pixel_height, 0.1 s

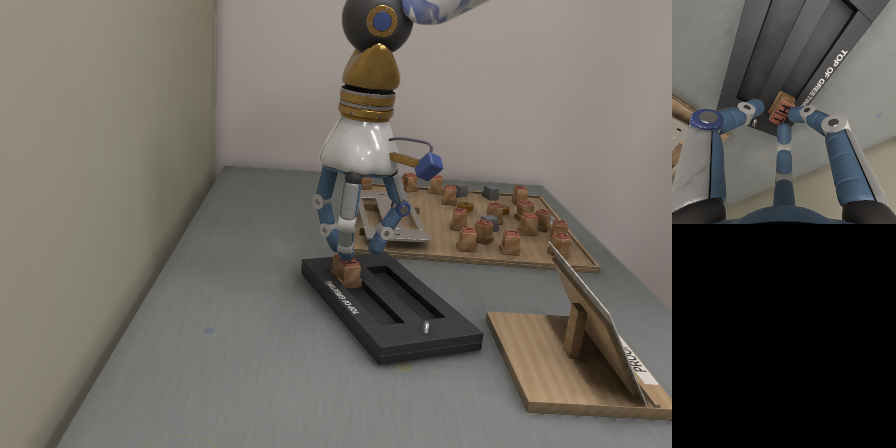R 33 283 768, -5 100 1, -93 -4 -35, 25, tips 0 -34 146, 12 7 147, -12 7 146. Base. Camera 347, 2 32 95, 100 -6 0

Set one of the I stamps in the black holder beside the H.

R378231068499503499501t500499500i500500500m500500500 B500500500
